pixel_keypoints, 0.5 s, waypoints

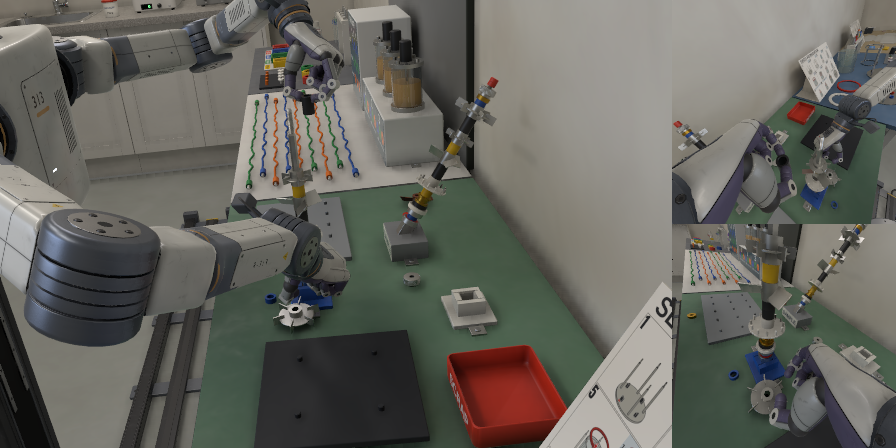R -51 108 1056, -25 69 68, 68 -37 63, 14, tips 17 27 107, 17 68 108, 7 44 74, -10 40 66, -21 40 59. L -47 -193 1081, -15 99 5, -85 -16 51, 7, tips 18 -31 106, 18 -62 107, 7 -45 62, -11 -43 56, -22 -42 51. Camera 612, -9 -90 -43

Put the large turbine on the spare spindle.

R482534509458615508472601508t500500500i499499500m500500499r500500499l500500500 L476174442458290444467291446t500496497i501507496m500500500r500500500l501500500
